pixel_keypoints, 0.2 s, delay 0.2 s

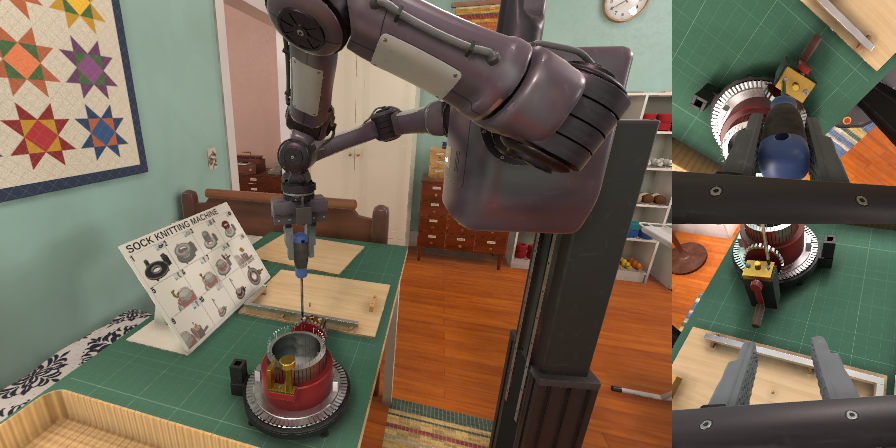R -110 37 952, 4 85 -52, -100 1 -6, 44. L -76 61 735, -1 95 32, 96 -9 28, 33. Base. Camera 560, 0 -95 -32

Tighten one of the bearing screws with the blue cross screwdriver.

R461466500 L462461499466538501462544496 B500500500
